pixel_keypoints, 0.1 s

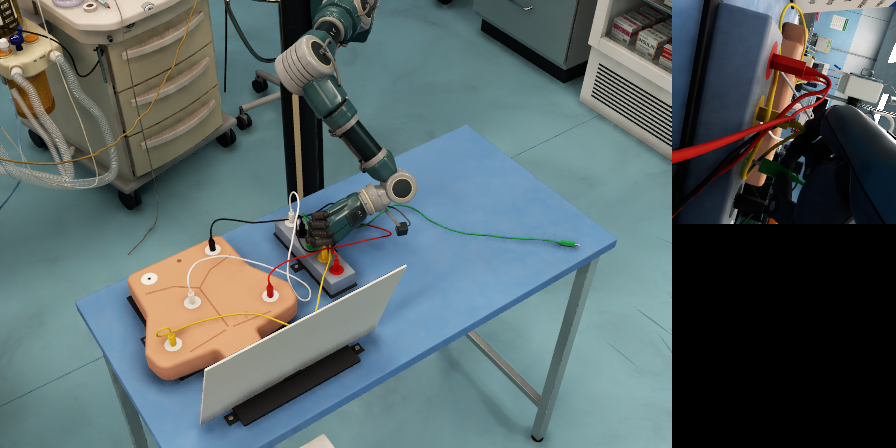R -62 17 1803, -85 13 51, -34 61 -72, 0, tips 18 37 105, 18 58 110, 6 45 62, -10 43 56, -22 42 51. Base. Camera 1340, -1 -72 -69

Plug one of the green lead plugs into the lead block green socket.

R518501501t503522484i506476480m500500500r500500500l501500500 B500500500
